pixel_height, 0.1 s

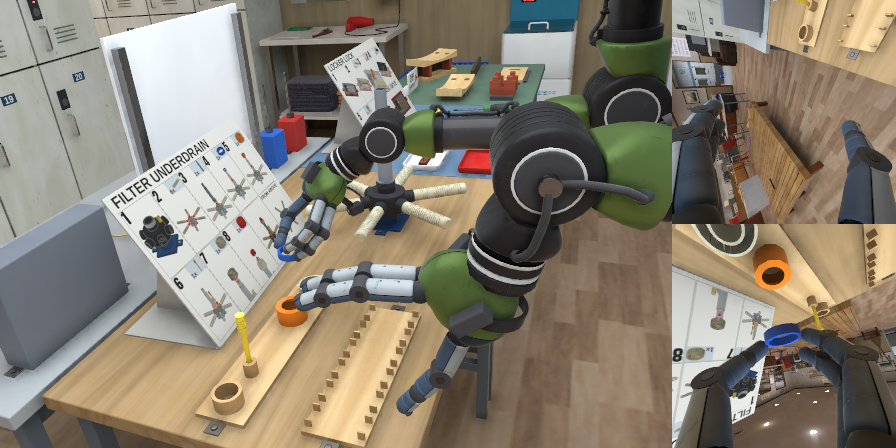R -120 444 814, -59 65 -48, 54 -12 -83, 34, tips 0 -26 145, 12 27 147, -12 23 146. L -8 344 418, -81 56 18, 55 83 -12, 126, tips 0 75 145, 12 -74 147, -12 -74 147. Base. Camera 590, -4 45 89, 100 10 0

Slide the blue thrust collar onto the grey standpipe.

R303191213501513505497t500502499i500496499m500501501 L362348246i500500500m500500500 B500500500
